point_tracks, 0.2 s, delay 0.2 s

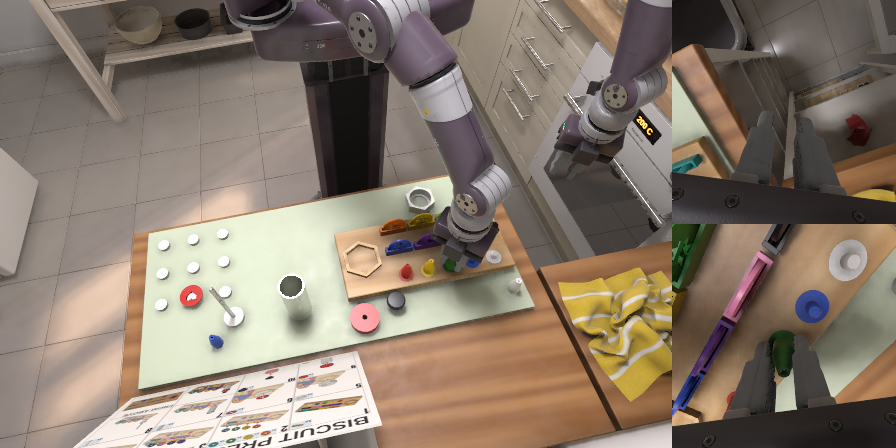R 227 69 783, 6 53 85, 82 45 -34, 20. L 459 -113 814, 4 42 90, 92 34 -20, 22. Base. Camera 776, -6 -53 -85
0: (465.4, 226.0, 0.682)
1: (442.6, 253.5, 0.790)
2: (461.8, 263.5, 0.777)
10: (595.1, 129.3, 0.706)
11: (573.6, 170.4, 0.810)
12: (552.2, 163.8, 0.819)
base: (0.000, 0.000, 0.000)

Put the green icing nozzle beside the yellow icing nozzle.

0: (464.4, 227.2, 0.686)
1: (438.2, 252.5, 0.797)
2: (464.4, 266.3, 0.778)
10: (594.9, 129.1, 0.706)
11: (573.5, 170.1, 0.811)
12: (552.1, 163.6, 0.819)
